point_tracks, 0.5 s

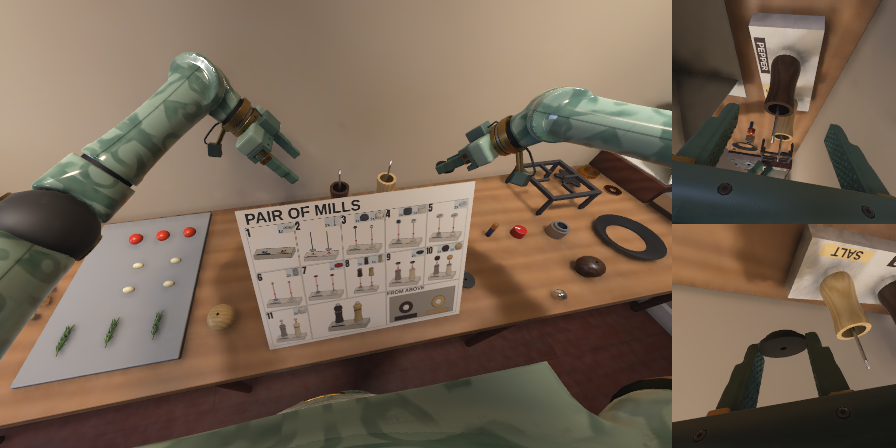R 268 -143 566, -41 15 90, -75 51 -43, 40. L -96 -133 528, 60 47 64, -7 -77 63, 81. Base. Head -9 51. Camera 546, 0 -63 -77
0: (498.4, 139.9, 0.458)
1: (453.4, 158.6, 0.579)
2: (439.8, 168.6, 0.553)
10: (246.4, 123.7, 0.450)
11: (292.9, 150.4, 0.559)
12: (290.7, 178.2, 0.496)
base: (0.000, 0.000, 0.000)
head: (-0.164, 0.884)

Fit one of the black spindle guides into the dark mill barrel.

0: (482.9, 125.5, 0.430)
1: (433.6, 150.8, 0.545)
2: (424.3, 161.0, 0.520)
10: (220.1, 141.9, 0.440)
11: (271.4, 164.4, 0.551)
12: (269.5, 194.3, 0.489)
head: (-0.163, 0.884)
